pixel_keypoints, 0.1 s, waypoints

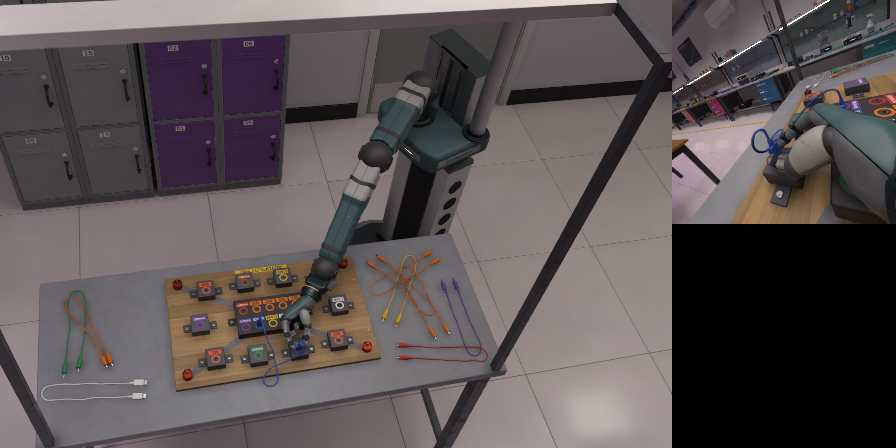R -105 339 2040, 16 97 -20, -96 11 -25, 4, tips 19 34 124, 18 61 126, 6 45 63. Base. Camera 1846, 10 -63 -77

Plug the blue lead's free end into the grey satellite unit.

R456617500467678500456681499t500496500i499504500m500500500 B500500500
